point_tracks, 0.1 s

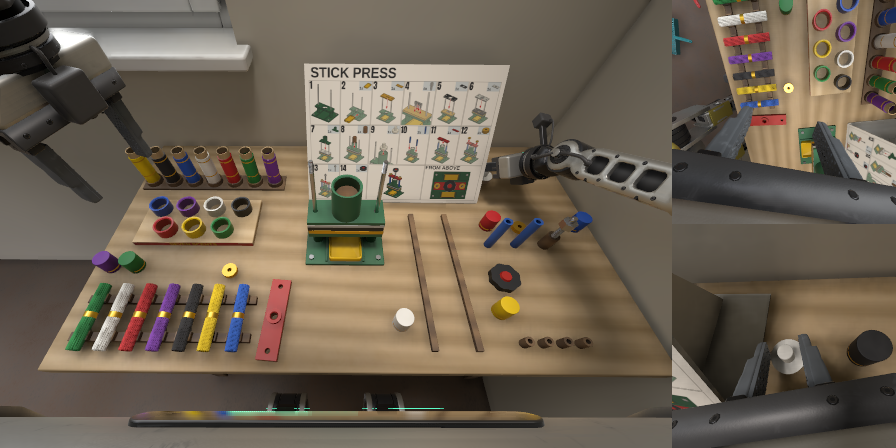R 394 -149 699, -18 -16 97, 97 -21 15, 33. L -261 -66 321, 0 58 82, 34 -77 54, 69. Base. Head 0 55. Camera 536, 0 -57 -82
0: (530.0, 162.0, 0.582)
1: (479.8, 166.6, 0.695)
2: (498.2, 162.9, 0.703)
10: (16.8, 57.4, 0.223)
11: (141.2, 143.5, 0.346)
12: (81.4, 193.5, 0.297)
base: (0.000, 0.000, 0.000)
head: (0.001, 0.961)

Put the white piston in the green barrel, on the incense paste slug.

0: (528.5, 164.5, 0.587)
1: (479.0, 168.6, 0.700)
2: (497.2, 164.9, 0.707)
10: (16.6, 57.4, 0.223)
11: (141.1, 143.5, 0.346)
12: (81.3, 193.6, 0.297)
